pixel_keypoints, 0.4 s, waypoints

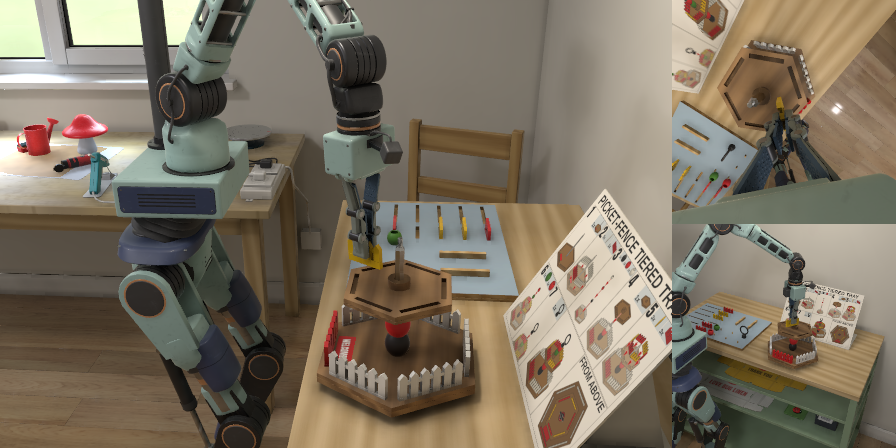R 45 30 1068, 6 92 39, -69 32 -65, 6. Base. Camera 701, -2 -91 -41

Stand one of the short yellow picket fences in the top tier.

R531455458539564458531572460 B500500500
